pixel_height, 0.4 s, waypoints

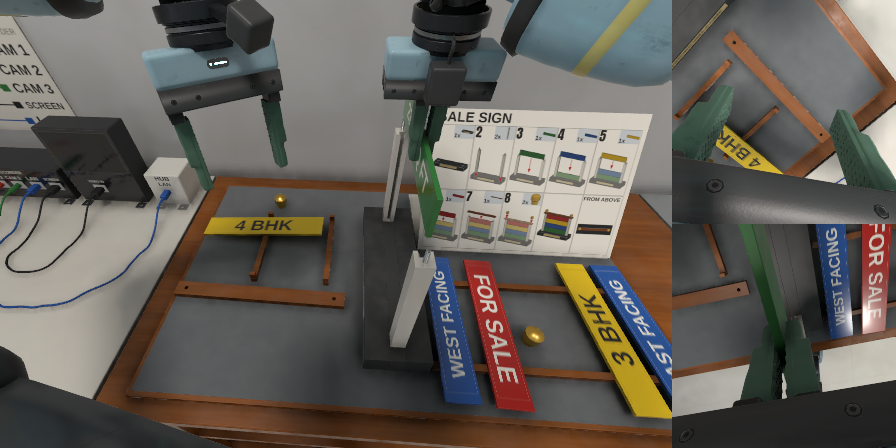R 107 216 340, 1 100 1, 100 -1 -6, 5. L -105 205 290, 10 98 -18, -87 -1 -50, 76. Base. Head 15 46. Camera 559, 0 72 69, 100 0 0

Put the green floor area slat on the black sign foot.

R419152336500500500495 L243165354 B500500500
